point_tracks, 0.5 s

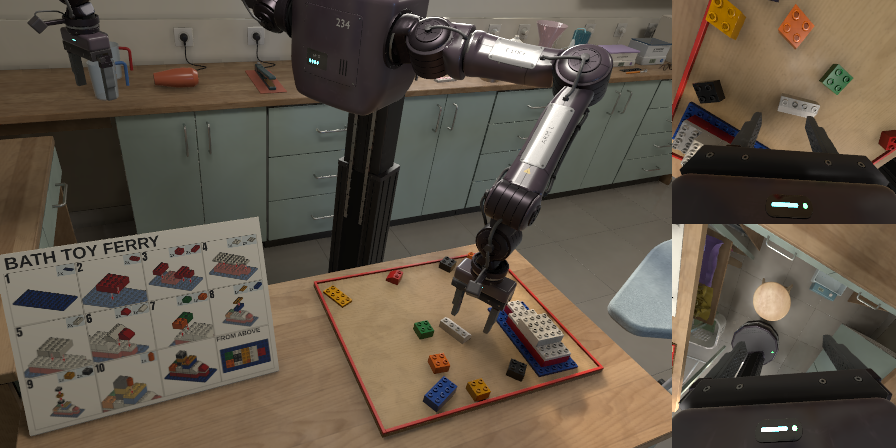R -543 -309 1089, -8 81 57, -79 -40 46, 110. L 284 196 1010, -8 81 58, -78 -41 48, 63. Base. Camera 779, 8 -81 -57
0: (82.6, 30.4, 1.020)
1: (111.1, 93.9, 1.059)
2: (78.6, 78.3, 1.119)
10: (485.6, 273.5, 0.941)
11: (453.2, 307.0, 1.030)
12: (489.2, 326.9, 0.991)
base: (0.000, 0.000, 0.000)

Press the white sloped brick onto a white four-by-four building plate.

0: (82.7, 30.4, 1.020)
1: (111.2, 93.9, 1.059)
2: (78.6, 78.3, 1.119)
10: (471.4, 274.0, 0.949)
11: (441.9, 305.4, 1.042)
12: (473.7, 328.5, 0.995)
